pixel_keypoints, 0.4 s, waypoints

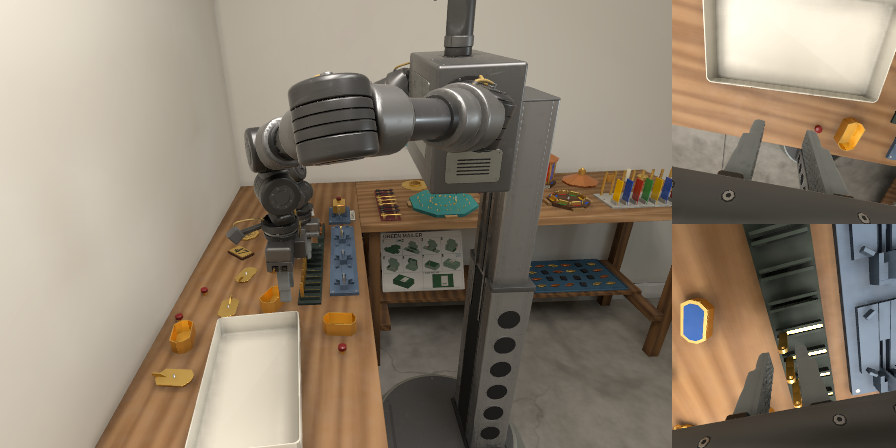R -104 99 1373, 4 90 43, 100 -4 -2, 24. L -97 128 844, 4 90 44, 1 -44 90, 40. Base. Camera 762, -4 -90 -43

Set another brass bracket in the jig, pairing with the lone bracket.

R464501505464551505471551505 L445515500
